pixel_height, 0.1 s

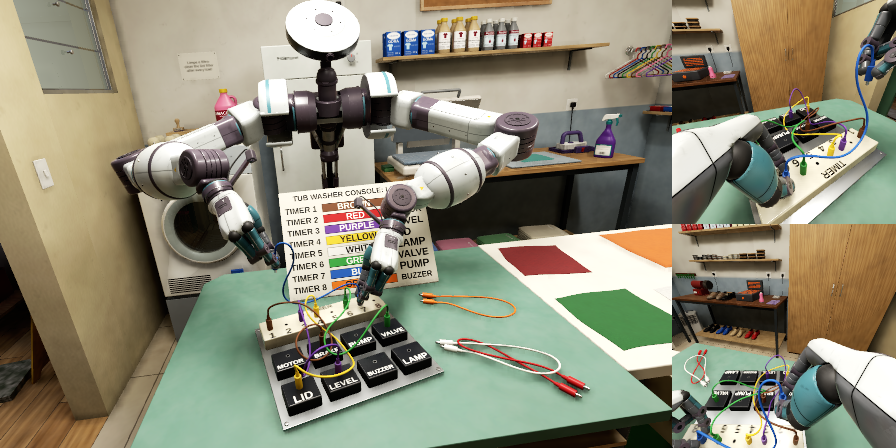R -156 326 691, 50 86 6, 11 1 -99, 0, tips 22 45 153, 24 72 155, 9 56 79. L 32 473 768, -47 88 -9, -11 4 99, 1, tips 23 -43 153, 24 -72 155, 9 -56 79. Base. Camera 536, -2 35 94, 100 7 0

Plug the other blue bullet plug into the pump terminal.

R295260208500500500501t503519493i503481493m500500500 L361294063500500500501t500500500i500500500m500500500 B500500500
